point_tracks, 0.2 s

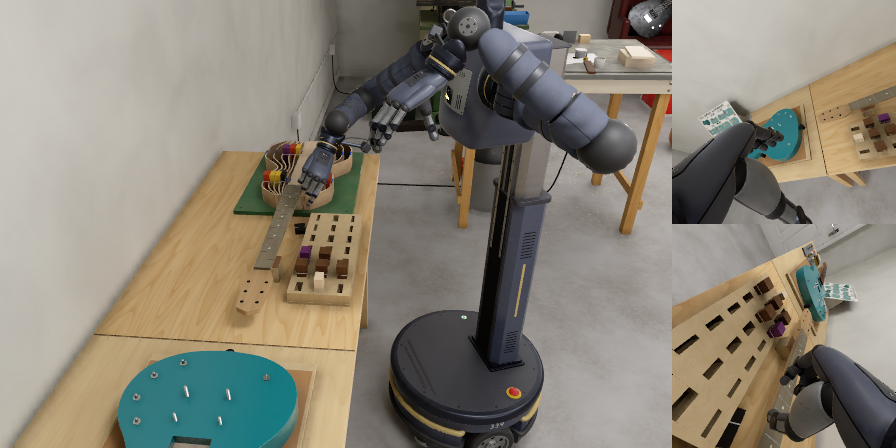R -70 -77 1582, -39 76 52, -11 52 -85, 21, tips 15 22 124, 16 72 126, 6 43 74, -10 40 66, -22 39 60. L 130 -161 1056, 3 85 52, 97 -14 18, 96, tips 15 12 123, 21 -106 124, 4 -106 125, -13 -107 122, -28 -104 102. Base. Camera 877, -3 -85 -52
0: (326.4, 161.3, 1.520)
1: (311.2, 192.5, 1.600)
2: (309.1, 199.3, 1.565)
3: (0.015, 0.022, 0.124)
4: (0.016, 0.072, 0.126)
5: (0.006, 0.043, 0.074)
6: (-0.010, 0.040, 0.066)
7: (-0.022, 0.039, 0.060)
10: (405.6, 74.8, 0.994)
11: (432.3, 134.2, 1.066)
12: (374.0, 141.3, 1.046)
13: (0.015, 0.012, 0.123)
14: (0.021, -0.106, 0.124)
15: (0.004, -0.106, 0.125)
16: (-0.013, -0.107, 0.122)
17: (-0.028, -0.104, 0.102)
base: (0.000, 0.000, 0.000)

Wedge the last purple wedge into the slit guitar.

0: (325.1, 171.4, 1.474)
1: (309.4, 203.1, 1.553)
2: (307.2, 210.3, 1.519)
3: (0.015, 0.022, 0.125)
5: (0.006, 0.043, 0.075)
7: (-0.021, 0.039, 0.060)
10: (405.6, 74.8, 0.994)
11: (432.3, 134.2, 1.067)
12: (374.0, 141.3, 1.046)
